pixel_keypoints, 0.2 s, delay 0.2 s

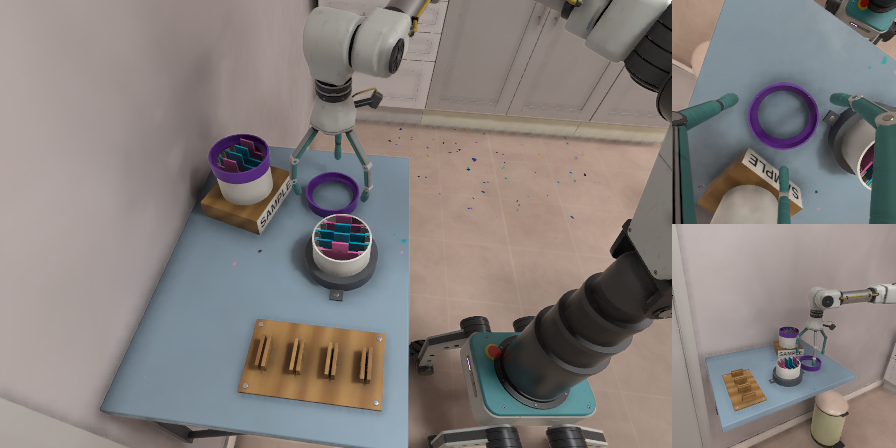R -6 -91 791, -1 62 79, -13 78 -61, 138, tips 0 -75 199, 66 38 200, -65 38 199. Base. Camera 623, 1 -62 -79

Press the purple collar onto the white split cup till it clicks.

R495384537500416524491487541t500510501i492495500m510495501 B500500500
